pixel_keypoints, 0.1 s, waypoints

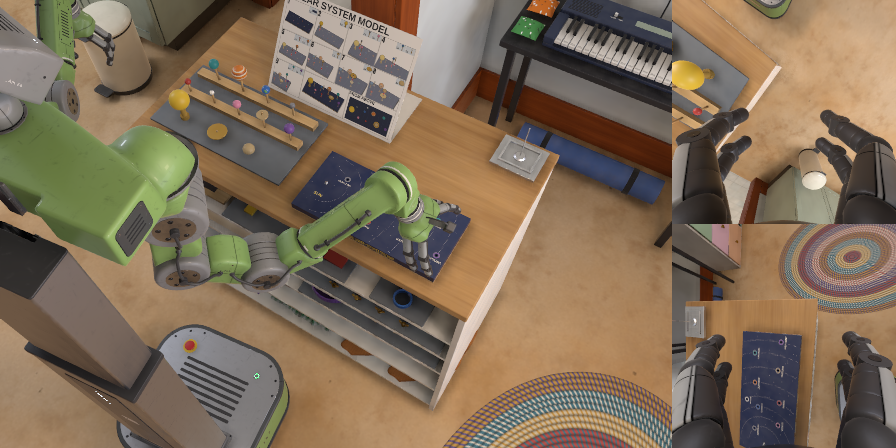R 211 30 1352, 45 38 81, -43 88 -18, 126, tips 18 -74 147, 18 74 147, -18 74 147, -18 -74 147. L -652 -443 1688, 4 52 85, -100 9 -1, 80, tips 18 48 147, 18 -48 147, -18 -47 147, -18 47 147. Base. Camera 2260, -3 -52 -85

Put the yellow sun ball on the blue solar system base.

R583492502615478503587569502 L242198498239254498280249498t500501500i500499500m500499500r500501500 B504458472
